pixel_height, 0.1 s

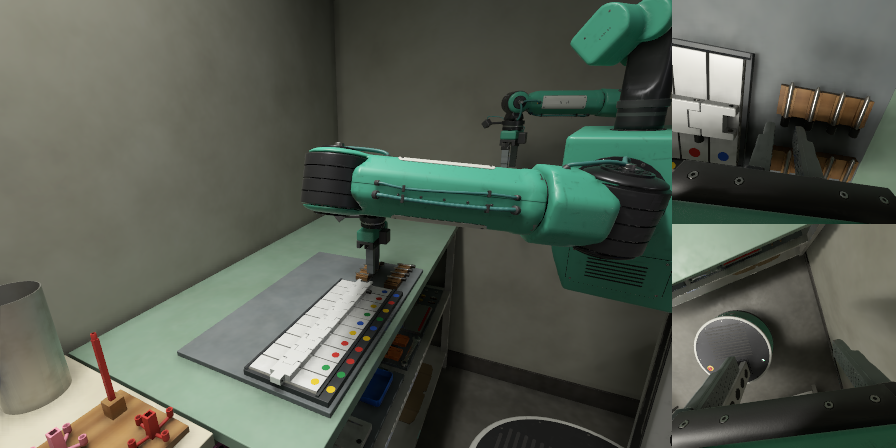R 591 198 1213, 0 100 0, 61 0 79, 110. L 87 410 882, 0 100 0, 47 0 88, 21. Base. Camera 465, -1 30 95, 100 4 0

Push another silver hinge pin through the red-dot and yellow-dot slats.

R507165267500500500500 L372270043 B500500500
